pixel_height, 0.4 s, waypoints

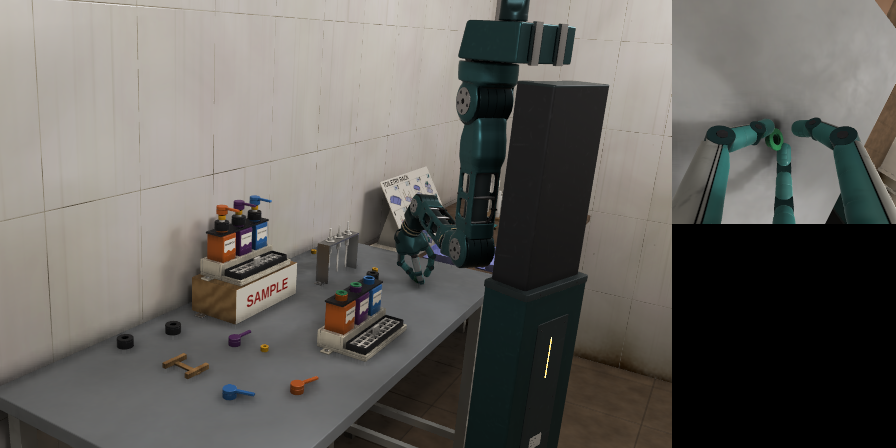R 287 677 1868, 33 93 17, 80 -18 -57, 26, tips 0 -22 152, 17 10 151, -19 11 152. Base. Camera 702, 2 28 96, 100 -6 0

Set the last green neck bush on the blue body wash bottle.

R418275026516500469486t500503499i500501501m504498499 B500500500
